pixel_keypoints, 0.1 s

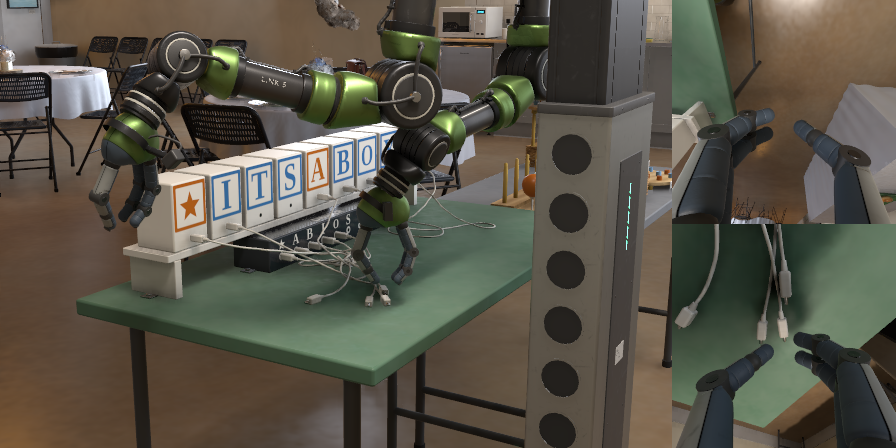R 86 88 1631, 5 98 17, 99 -8 14, 22, tips 0 -20 145, 12 19 146, -12 19 146. L -307 -10 1345, -21 91 37, -53 21 -82, 21, tips 0 19 146, 12 -19 146, -12 -19 146. Base. Camera 1328, -1 -97 -24

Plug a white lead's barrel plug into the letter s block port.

R549498500542601500562598500t500500499i500501500m500500500 L296369500t500501500i500499500m500500500 B500500500
